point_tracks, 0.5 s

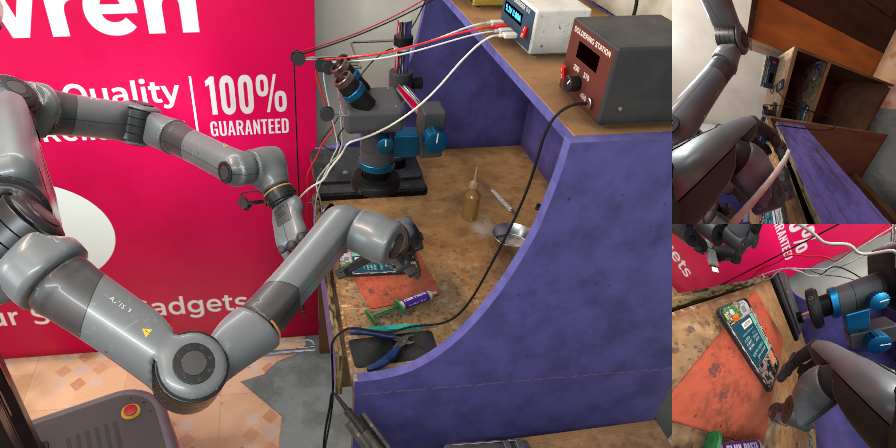R 145 74 1171, 53 60 61, -7 -68 73, 17, tips 17 23 124, 26 70 125, 6 44 75, -13 40 66. L -45 81 1213, 59 71 39, 4 -51 86, 0, tips 17 -35 107, 25 -56 109, 6 -45 63, -14 -43 56. Base. Camera 887, 0 -81 -58
0: (381.0, 224.1, 1.098)
1: (412.8, 268.8, 1.157)
2: (409.6, 254.6, 1.185)
3: (0.017, 0.023, 0.124)
4: (0.026, 0.070, 0.125)
5: (0.006, 0.044, 0.075)
6: (-0.013, 0.040, 0.066)
10: (274.0, 221.1, 1.166)
11: (312.3, 261.3, 1.222)
12: (311.6, 267.0, 1.205)
13: (0.017, -0.035, 0.107)
14: (0.025, -0.056, 0.109)
15: (0.006, -0.045, 0.063)
16: (-0.014, -0.043, 0.056)
base: (0.000, 0.000, 0.000)

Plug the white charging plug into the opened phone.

0: (381.1, 224.3, 1.098)
1: (413.1, 269.1, 1.157)
2: (409.9, 254.7, 1.184)
3: (0.017, 0.022, 0.124)
5: (0.006, 0.044, 0.074)
10: (278.4, 222.8, 1.185)
11: (320.2, 261.2, 1.232)
12: (322.7, 263.6, 1.213)
13: (0.021, -0.050, 0.101)
14: (0.024, -0.040, 0.097)
16: (-0.013, -0.043, 0.056)
